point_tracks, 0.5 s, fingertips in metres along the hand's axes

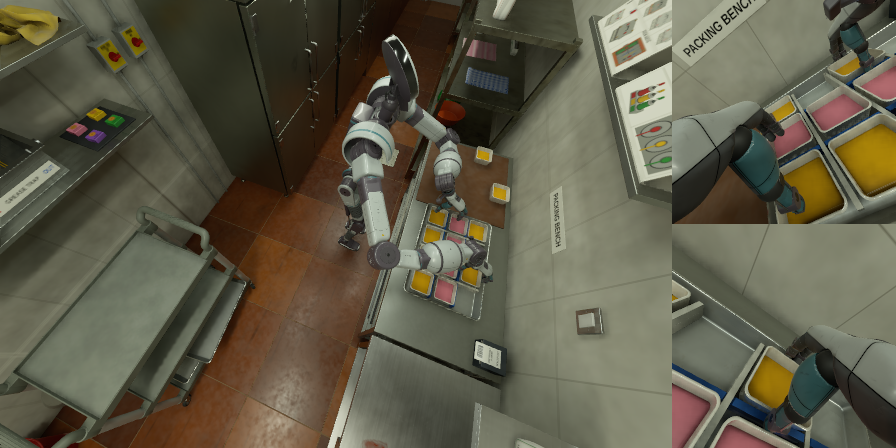R 733 266 1276, -7 50 86, 92 37 -14, 100, tips 21 -2 154, 30 119 155, 6 118 155. L 655 -58 1380, -1 46 89, -93 -33 16, 108, tips 21 6 153, 30 -122 155, 6 -122 155. Base. Camera 1288, 3 -46 -89
0: (484.5, 264.6, 1.173)
1: (459.7, 267.9, 1.285)
2: (481.9, 276.9, 1.268)
3 thumb: (0.021, -0.002, 0.154)
4 index: (0.030, 0.119, 0.155)
5 middle: (0.006, 0.118, 0.155)
10: (456.9, 202.1, 1.273)
11: (436.3, 209.6, 1.390)
12: (458.3, 216.6, 1.370)
13 thumb: (0.021, 0.006, 0.153)
14 index: (0.030, -0.122, 0.155)
15 middle: (0.006, -0.122, 0.155)
base: (0.000, 0.000, 0.000)

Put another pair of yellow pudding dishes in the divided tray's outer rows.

0: (487.6, 261.2, 1.155)
1: (462.2, 265.1, 1.267)
2: (485.4, 274.3, 1.249)
3 thumb: (0.022, -0.003, 0.154)
4 index: (0.030, 0.119, 0.156)
5 middle: (0.006, 0.122, 0.155)
10: (457.6, 201.0, 1.277)
11: (437.0, 208.6, 1.393)
12: (458.9, 215.6, 1.373)
15 middle: (0.006, -0.122, 0.154)
